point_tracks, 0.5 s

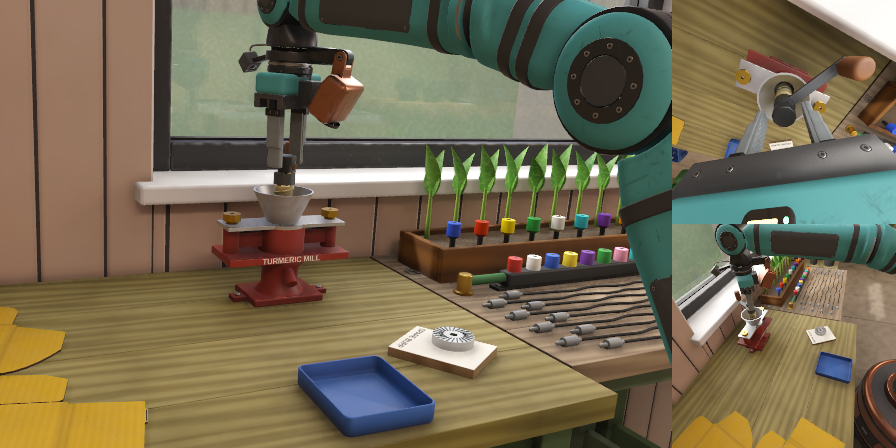R -74 -98 1084, -6 97 23, 45 -17 88, 49. Camera 372, 7 -97 -23
0: (288.7, 72.9, 1.057)
1: (272.4, 158.5, 1.054)
2: (296.3, 154.1, 1.114)

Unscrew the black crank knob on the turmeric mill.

0: (288.5, 72.5, 1.057)
1: (281.7, 156.6, 1.075)
2: (287.5, 155.1, 1.094)
